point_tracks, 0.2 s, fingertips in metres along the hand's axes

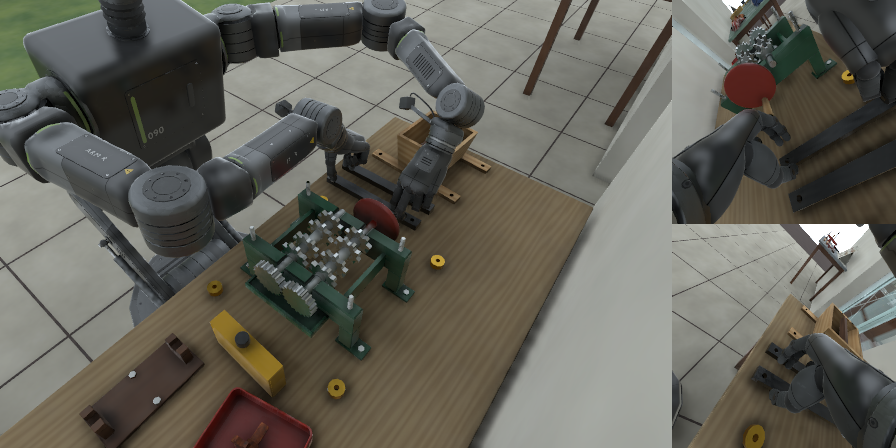R 12 -123 936, -3 65 76, 61 -59 53, 41, tips 15 19 125, 24 75 125, 6 75 126, -10 40 66, -22 39 59. L 151 -40 870, -4 65 76, 61 -58 54, 37, tips 15 -21 124, 24 -73 125, 6 -72 125, -10 -40 66, -21 -39 59. Base. Camera 1455, 3 -65 -76
0: (342.5, 125.2, 0.845)
1: (332.1, 176.0, 0.920)
2: (348.3, 162.0, 0.952)
3 thumb: (0.015, 0.019, 0.125)
4 index: (0.024, 0.075, 0.125)
5 middle: (0.006, 0.075, 0.126)
6 ring: (-0.010, 0.040, 0.066)
7 little: (-0.022, 0.039, 0.059)
10: (416.7, 160.4, 0.780)
11: (412.9, 196.7, 0.886)
12: (399.0, 211.6, 0.855)
13 thumb: (0.015, -0.021, 0.124)
14 index: (0.024, -0.073, 0.125)
15 middle: (0.006, -0.072, 0.125)
16 ring: (-0.010, -0.040, 0.066)
17 little: (-0.021, -0.039, 0.059)
base: (0.000, 0.000, 0.000)

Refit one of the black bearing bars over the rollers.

0: (342.9, 130.0, 0.855)
1: (332.6, 179.9, 0.930)
2: (348.5, 166.0, 0.962)
5 middle: (0.006, 0.074, 0.126)
7 little: (-0.021, 0.039, 0.059)
10: (414.8, 165.5, 0.789)
11: (411.6, 200.6, 0.895)
12: (397.7, 215.6, 0.865)
13 thumb: (0.015, -0.021, 0.125)
